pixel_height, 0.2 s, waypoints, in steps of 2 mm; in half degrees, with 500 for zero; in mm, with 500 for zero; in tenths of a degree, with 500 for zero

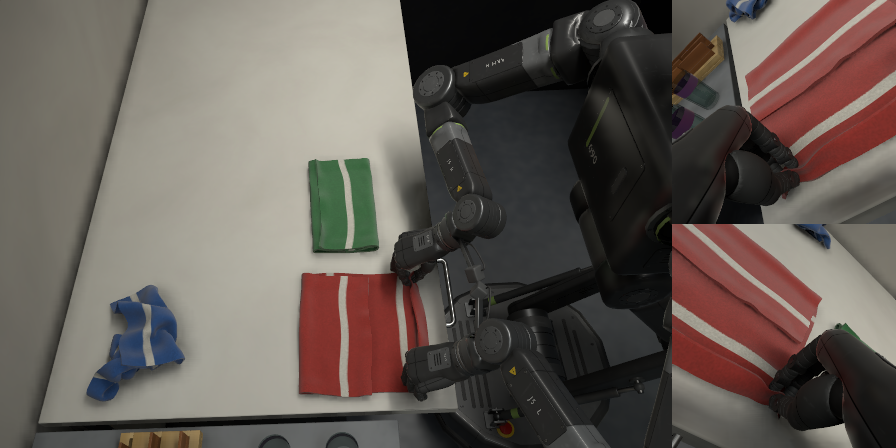R 109 1016 531, -3 100 -1, -100 -3 -2, 0, tips 15 39 124, 22 52 126, 3 51 125, -13 48 122, -27 49 109. L 117 1015 330, -2 100 0, 100 2 2, 0, tips 15 -38 125, 21 -53 126, 1 -51 125, -12 -47 122, -27 -49 110. Base. Camera 1833, -3 84 55, 100 4 0

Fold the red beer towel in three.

R409276411500500500500t504535481i497480490m501491495r500500500l500500500 L421374411500500499500t505461480i498523489m503511494r500500500l500500500
